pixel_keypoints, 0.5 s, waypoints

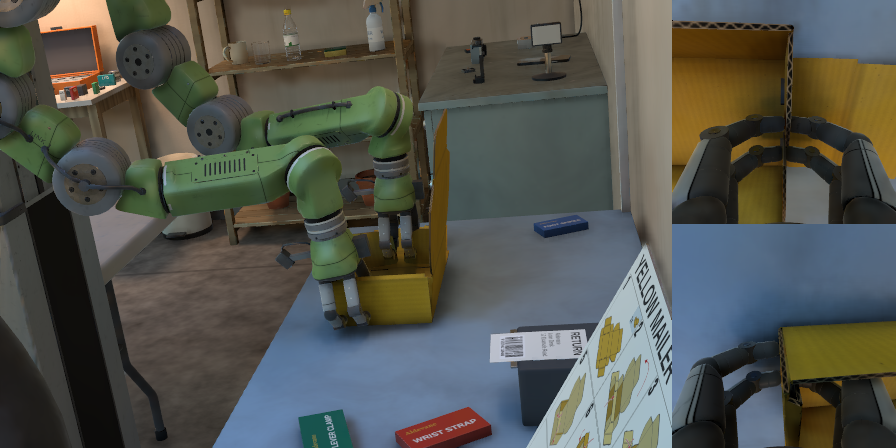R 32 148 1448, 28 90 32, 18 -38 91, 6, tips 18 -11 128, 18 11 130, -18 12 128, -18 -10 129. L 115 57 1646, 14 94 30, 19 -32 93, 0, tips 18 8 129, 18 -6 129, -18 -7 130, -18 8 130. Base. Camera 594, -13 -94 -30

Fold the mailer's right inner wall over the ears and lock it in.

R500537499520650497523636501t500496500i500502500m500502500r500496500 L557455500566551501565557501t500489493i500518488m500520486r500480487 B500500500
